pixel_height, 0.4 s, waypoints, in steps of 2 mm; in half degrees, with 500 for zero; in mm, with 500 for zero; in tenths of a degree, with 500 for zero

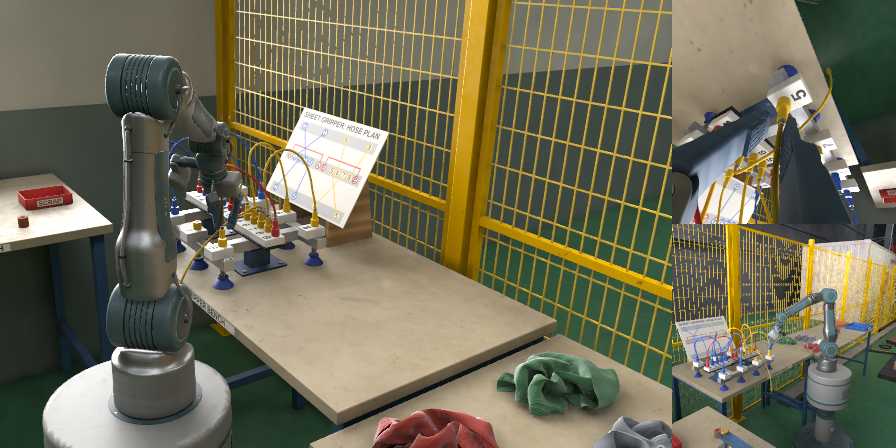R -261 575 1557, 3 93 35, -98 -4 18, 18. Base. Camera 1599, 1 34 94, 100 -4 0

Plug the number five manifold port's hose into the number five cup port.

R220222512501500499484 B500500500
